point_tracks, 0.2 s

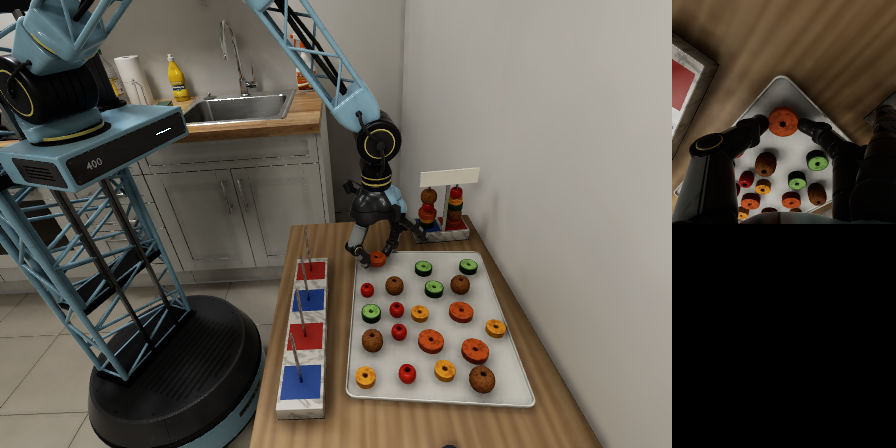R 94 68 796, 7 83 55, 82 -37 44, 37, tips 0 -32 176, 30 119 162, 0 28 177, -30 119 162. Camera 546, -7 -83 -56
0: (375.6, 207.8, 0.730)
1: (366.3, 257.7, 0.783)
2: (385.4, 247.6, 0.809)
3: (0.000, -0.032, 0.176)
4: (0.030, 0.119, 0.162)
5: (0.000, 0.028, 0.177)
6: (-0.030, 0.119, 0.162)

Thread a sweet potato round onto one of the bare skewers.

0: (370.7, 190.4, 0.703)
1: (363.5, 241.5, 0.762)
2: (379.3, 235.0, 0.777)
3: (0.000, -0.024, 0.174)
4: (0.030, 0.111, 0.168)
5: (0.000, 0.017, 0.174)
6: (-0.030, 0.111, 0.168)
